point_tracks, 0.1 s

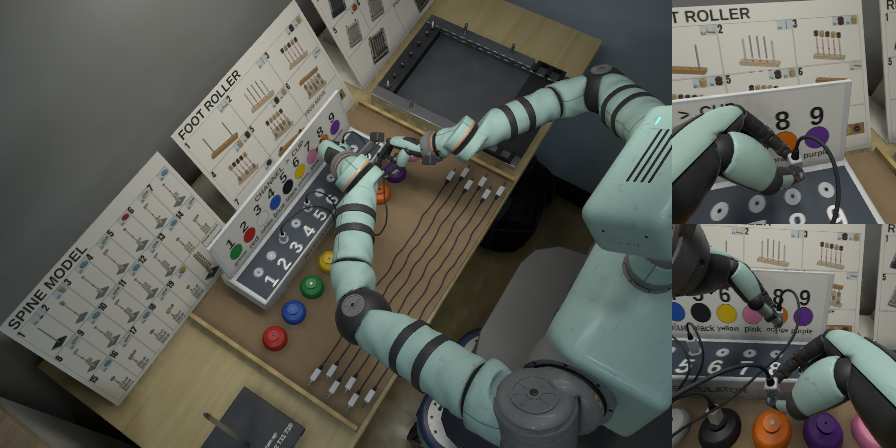R 99 -113 1347, -50 69 52, -58 -72 38, 0, tips 10 30 104, 16 48 105, 6 38 53. L 13 -166 1348, 31 -22 93, 92 33 -23, 1, tips 12 -30 104, 14 -49 105, 5 -38 53. Base. Camera 1273, -5 -44 -90
0: (413.2, 127.4, 1.284)
1: (384.1, 173.5, 1.343)
2: (378.4, 167.0, 1.351)
3: (0.010, 0.030, 0.104)
4: (0.016, 0.048, 0.105)
5: (0.006, 0.038, 0.053)
10: (322.5, 151.9, 1.237)
11: (345.4, 147.0, 1.346)
12: (336.4, 144.0, 1.351)
13: (0.012, -0.030, 0.104)
14: (0.014, -0.049, 0.105)
15: (0.005, -0.038, 0.053)
base: (0.000, 0.000, 0.000)

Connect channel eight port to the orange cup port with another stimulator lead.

0: (414.4, 129.0, 1.294)
1: (383.7, 174.8, 1.348)
2: (378.1, 168.3, 1.356)
3: (0.016, 0.043, 0.100)
4: (0.015, 0.035, 0.100)
10: (321.0, 158.2, 1.248)
11: (343.8, 149.3, 1.354)
12: (335.3, 146.5, 1.359)
13: (0.014, -0.044, 0.099)
14: (0.016, -0.035, 0.099)
